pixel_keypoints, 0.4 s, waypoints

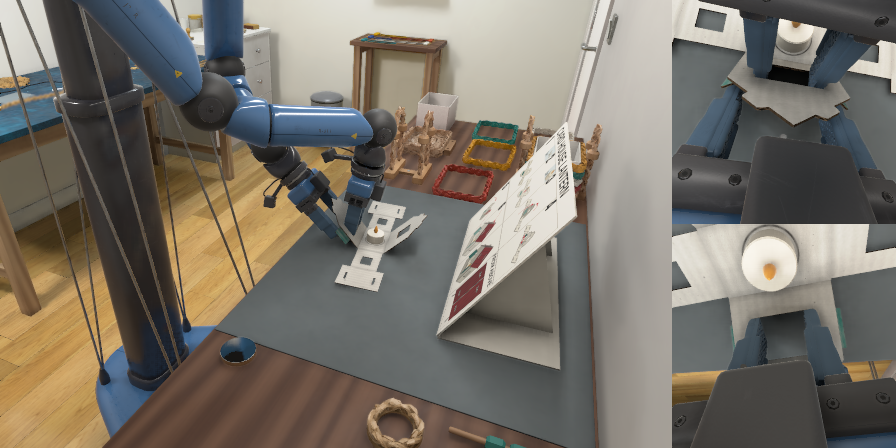R 36 -2 1067, -20 82 54, -27 48 -83, 36. L 4 -3 1077, 65 73 21, -27 48 -84, 71. Base. Camera 568, 2 -87 -50

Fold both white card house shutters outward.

R528426500519487502511508497 L466435498496511498507481498 B500500500
